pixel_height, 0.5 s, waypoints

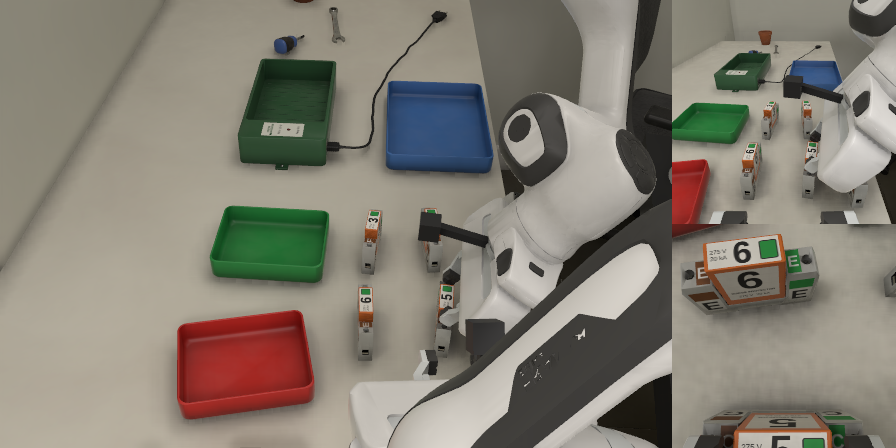R 147 648 617, -58 81 10, 16 0 99, 56. L 109 516 405, -5 13 99, 100 2 5, 34. Camera 717, 0 65 76, 100 0 0

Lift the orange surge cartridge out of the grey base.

R448295067500500500460 L454363201
